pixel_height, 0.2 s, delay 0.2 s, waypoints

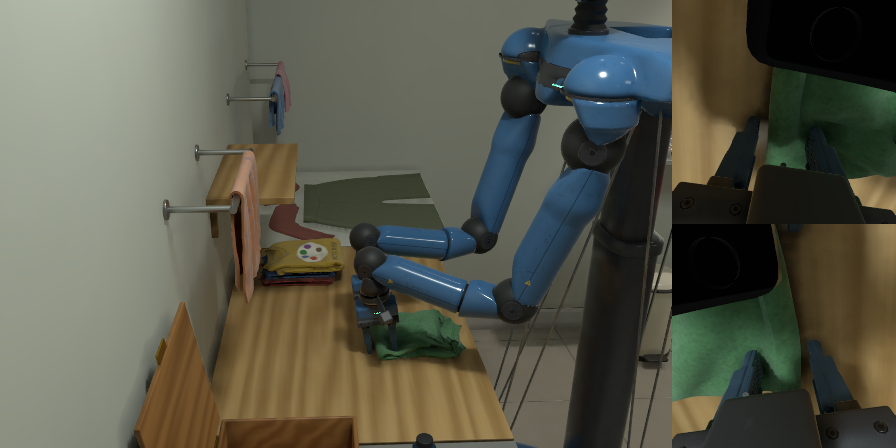R 94 882 1509, 13 99 -4, -99 13 -3, 48. L 100 883 1392, 13 99 6, 99 -13 3, 48. Base. Camera 901, 0 38 92, 100 1 0

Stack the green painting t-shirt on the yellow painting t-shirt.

R375319018499500499493 L380345017499500499494 B499500500
